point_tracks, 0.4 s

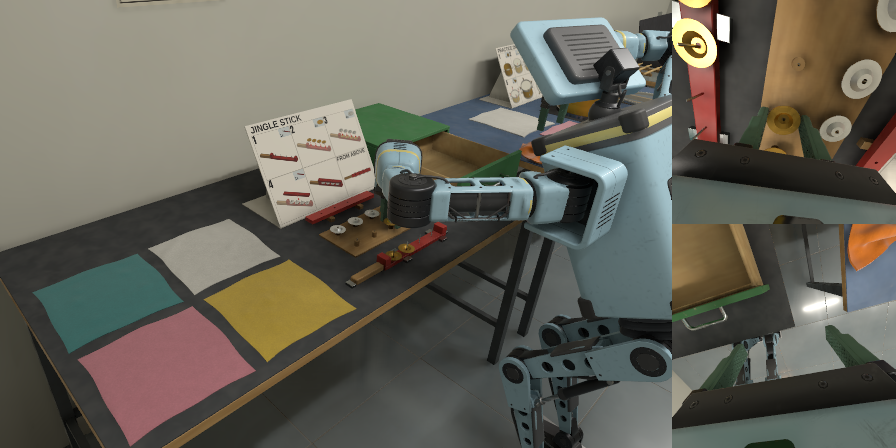R 691 -325 1612, -3 86 51, 76 -31 57, 110. L 158 -10 1434, -4 86 51, -69 -39 61, 43. Base. Camera 749, 3 -86 -51
0: (559.6, 84.7, 1.551)
1: (539.2, 126.1, 1.575)
2: (560.0, 118.2, 1.649)
10: (394.1, 181.6, 1.373)
11: (381.9, 215.2, 1.454)
12: (398.6, 223.7, 1.415)
base: (0.000, 0.000, 0.000)

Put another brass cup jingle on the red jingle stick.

10: (394.3, 180.3, 1.371)
11: (382.8, 214.4, 1.450)
12: (398.0, 222.1, 1.415)
